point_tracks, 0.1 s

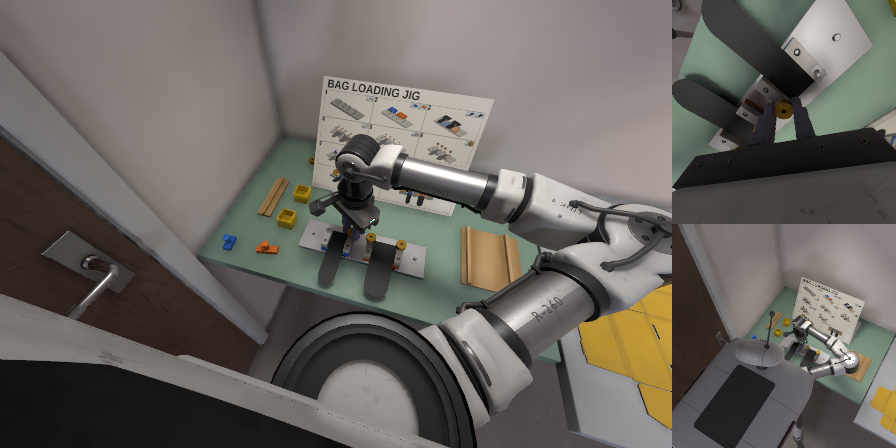R 38 20 608, -1 59 80, -61 -64 47, 23. Base. Camera 1377, 0 -59 -81
0: (353.7, 198.3, 0.511)
1: (356.2, 237.1, 0.597)
2: (344.9, 225.5, 0.618)
base: (0.000, 0.000, 0.000)

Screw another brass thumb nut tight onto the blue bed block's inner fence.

0: (353.8, 198.1, 0.511)
1: (351.1, 234.6, 0.602)
2: (349.9, 227.9, 0.614)
